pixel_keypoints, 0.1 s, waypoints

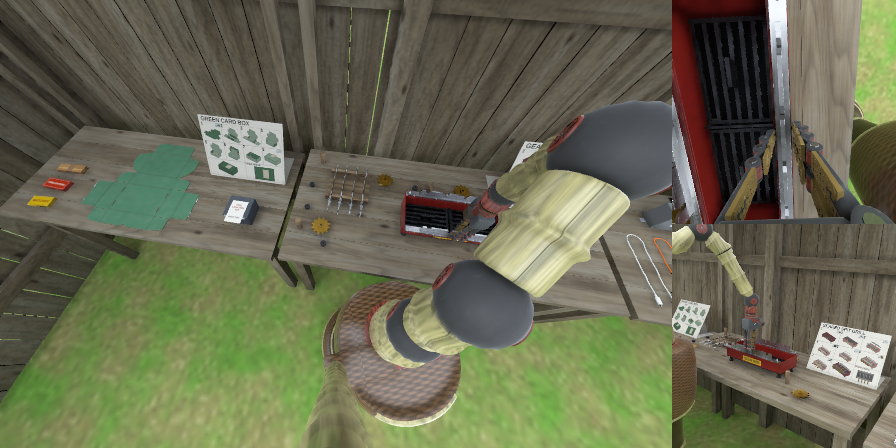R 485 37 881, 0 47 88, -17 87 -46, 28. Base. Camera 922, 0 -47 -88

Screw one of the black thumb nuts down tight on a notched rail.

R642482458624498463625515462 B500500500
